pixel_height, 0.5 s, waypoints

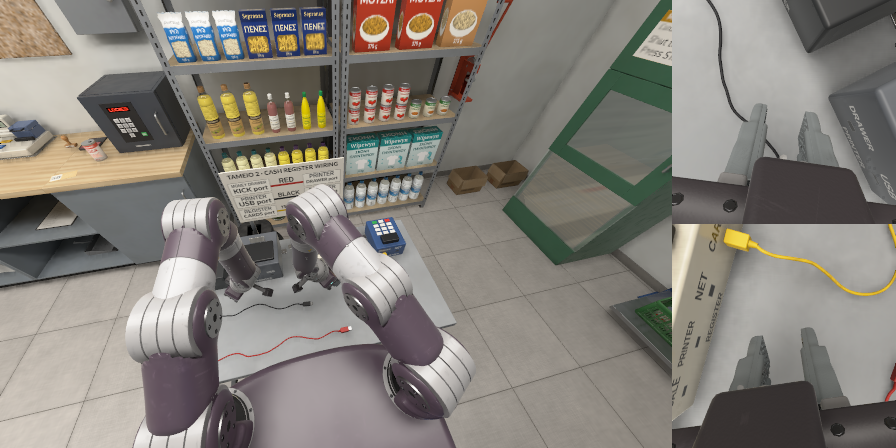R -7 768 410, 35 89 29, 64 0 -77, 30. L -346 779 369, -43 88 20, 40 -1 92, 30. Base. Camera 878, 0 75 66, 100 0 0

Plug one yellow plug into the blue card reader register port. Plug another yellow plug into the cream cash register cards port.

R304296078501556501500 L180306077499451499500 B500500500
